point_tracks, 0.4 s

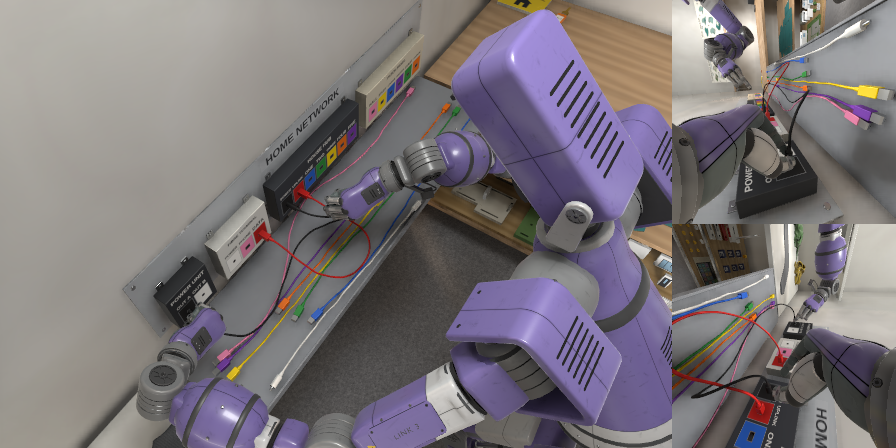R -6 -45 1138, -64 -3 77, -57 69 -45, 9, tips 15 30 124, 16 64 125, 7 43 74, -10 40 66. L -274 184 1047, -45 -20 87, -81 49 -31, 0, tips 18 -38 124, 16 -59 126, 7 -45 63, -10 -43 56. Base. Camera 1077, -3 -57 -82
0: (371.2, 202.0, 1.046)
1: (335.9, 197.6, 1.144)
2: (328.2, 206.6, 1.131)
3: (0.015, 0.030, 0.124)
4: (0.016, 0.064, 0.125)
5: (0.007, 0.043, 0.074)
6: (-0.010, 0.040, 0.066)
10: (210.4, 341.0, 0.943)
11: (190.5, 319.6, 1.044)
12: (199.6, 314.0, 1.050)
13: (0.018, -0.038, 0.124)
14: (0.016, -0.059, 0.126)
15: (0.007, -0.045, 0.063)
16: (-0.010, -0.043, 0.056)
base: (0.000, 0.000, 0.000)

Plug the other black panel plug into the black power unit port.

0: (370.9, 201.9, 1.047)
1: (335.6, 197.5, 1.145)
2: (327.9, 206.5, 1.132)
4: (0.015, 0.064, 0.125)
5: (0.007, 0.043, 0.073)
6: (-0.010, 0.040, 0.065)
10: (211.3, 342.1, 0.943)
11: (190.6, 320.6, 1.043)
12: (200.6, 314.5, 1.050)
13: (0.018, -0.036, 0.124)
14: (0.016, -0.060, 0.126)
